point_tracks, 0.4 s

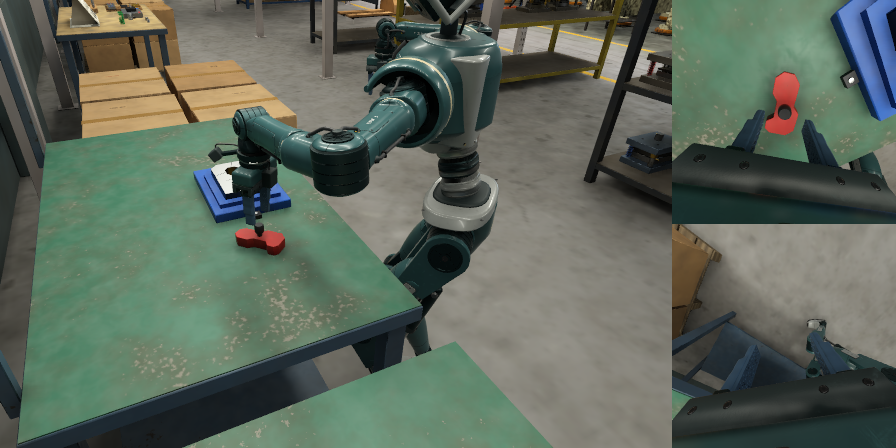R 162 -465 1653, -1 84 54, 97 15 -21, 70. L -174 -25 1047, -3 84 54, 38 -49 79, 53. Base. Camera 632, 1 -84 -54
0: (383.2, 55.8, 1.588)
1: (368.4, 89.9, 1.663)
2: (393.7, 92.2, 1.643)
10: (253.8, 162.7, 0.982)
11: (265.1, 204.1, 1.076)
12: (248.5, 219.5, 1.019)
base: (0.000, 0.000, 0.000)

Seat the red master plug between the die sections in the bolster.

10: (254.1, 166.7, 0.988)
11: (264.4, 208.4, 1.078)
12: (249.8, 222.1, 1.028)
